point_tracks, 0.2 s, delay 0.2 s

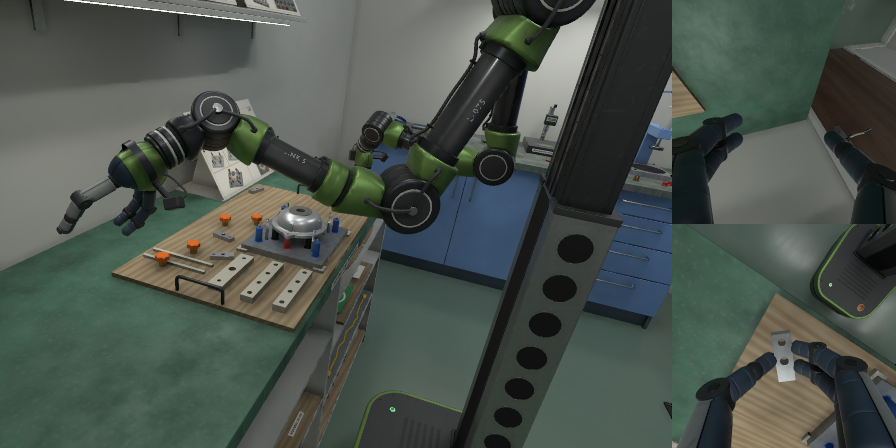R 71 -113 1400, -12 90 42, 33 43 -84, 16, tips 0 -17 145, 12 16 146, -12 17 146. L -362 0 651, -67 71 22, -28 2 -96, 89, tips 0 53 145, 12 -53 146, -12 -53 146. Base. Camera 560, 12 -90 -41
0: (362.1, 153.4, 1.350)
1: (354.7, 186.8, 1.415)
2: (358.8, 190.7, 1.385)
3: (0.000, -0.017, 0.145)
4: (0.012, 0.016, 0.146)
5: (-0.012, 0.017, 0.146)
10: (142.8, 164.8, 0.625)
11: (66.3, 223.8, 0.598)
12: (125.0, 222.2, 0.703)
13: (0.000, 0.053, 0.145)
14: (0.012, -0.053, 0.146)
15: (-0.012, -0.053, 0.146)
base: (0.000, 0.000, 0.000)

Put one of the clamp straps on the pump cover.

0: (352.3, 149.3, 1.242)
1: (345.6, 186.6, 1.301)
2: (348.4, 189.1, 1.284)
3: (0.000, -0.010, 0.142)
4: (0.012, 0.008, 0.144)
5: (-0.012, 0.012, 0.144)
10: (142.6, 165.0, 0.625)
11: (66.2, 224.0, 0.599)
12: (124.8, 222.3, 0.703)
13: (0.000, 0.053, 0.146)
14: (0.012, -0.052, 0.146)
